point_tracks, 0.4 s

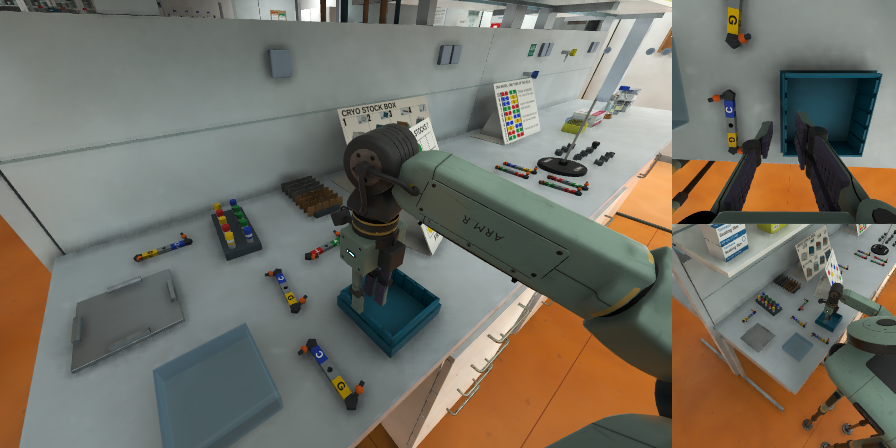R 53 123 455, 0 82 57, 78 -36 52, 28. Base. Camera 452, 0 -82 -57
0: (371.6, 240.4, 0.386)
1: (355.4, 302.5, 0.442)
2: (375.7, 288.4, 0.467)
base: (0.000, 0.000, 0.000)

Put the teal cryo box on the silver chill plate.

0: (370.8, 254.6, 0.403)
1: (355.3, 312.6, 0.459)
2: (374.9, 298.5, 0.484)
